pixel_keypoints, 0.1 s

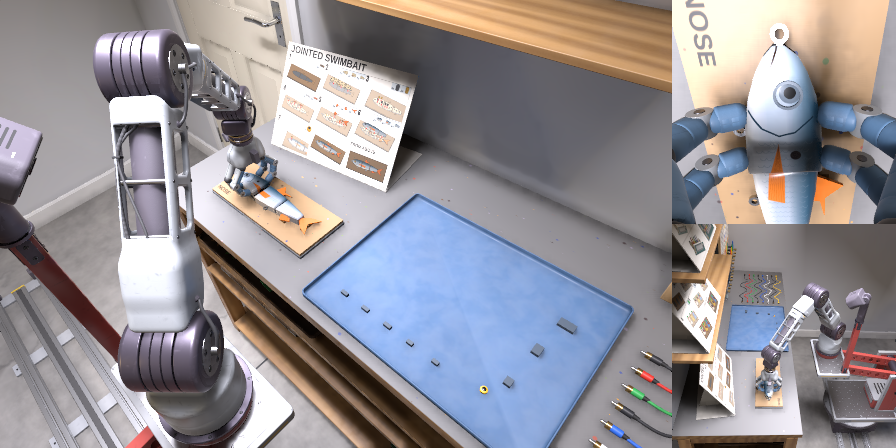R -219 -104 1199, 7 68 73, 71 -55 44, 45, tips 18 -31 134, 18 30 132, -18 34 133, -18 -34 133. Base. Camera 806, -9 -69 -72

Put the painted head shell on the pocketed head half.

R408388502411449505426435499t500507498i500490497m500486496r500515496 B500500500
